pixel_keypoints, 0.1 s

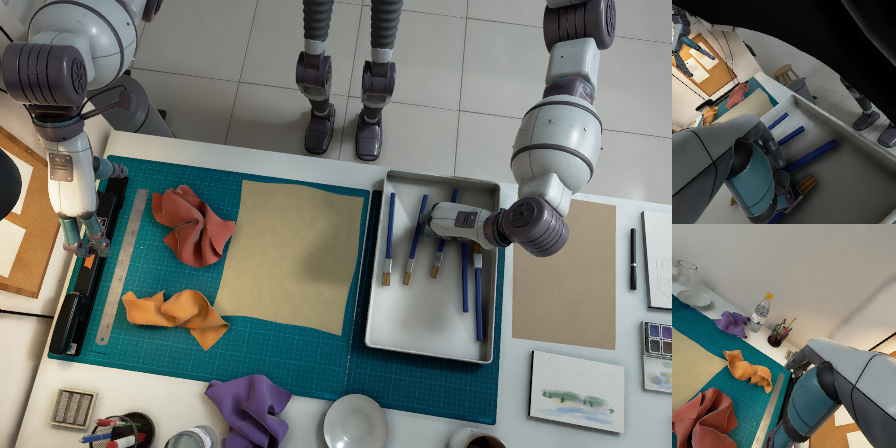R -390 -26 853, -1 29 96, -14 95 -29, 119, tips 21 -14 152, 30 130 154, 6 130 155. L 233 19 1073, 0 29 96, 96 26 -8, 0, tips 24 -44 132, 27 -70 135, 9 -54 86. Base. Camera 1038, 1 -29 -96

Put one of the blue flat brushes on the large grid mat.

R239438500i500500500m500500500 L619486500t501495498i501505498m500500497 B500500500
